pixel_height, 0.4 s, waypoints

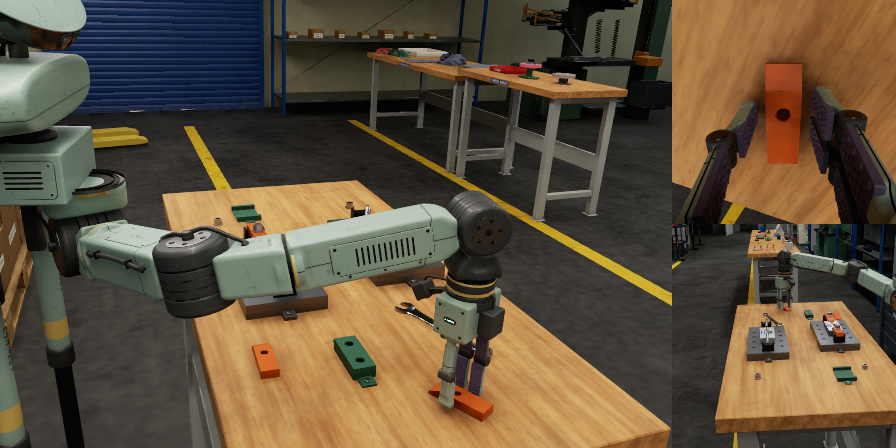R 188 514 731, 0 100 0, 68 0 73, 44. Base. Camera 540, 1 35 94, 100 -3 0

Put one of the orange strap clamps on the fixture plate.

R457387022500502500457 B500500500
